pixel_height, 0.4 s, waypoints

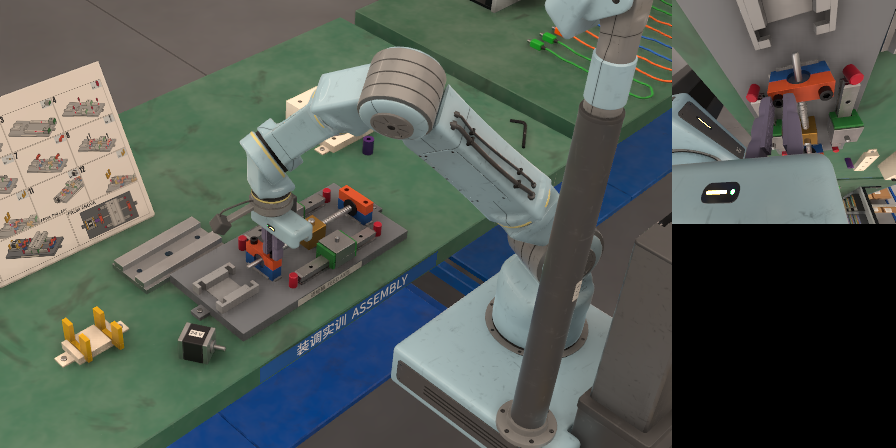R -57 1140 1329, 0 100 0, -70 0 71, 11. Base. Camera 1217, 3 63 77, 100 -4 0

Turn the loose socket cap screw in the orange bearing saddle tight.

R271247076501534500489 B500500500
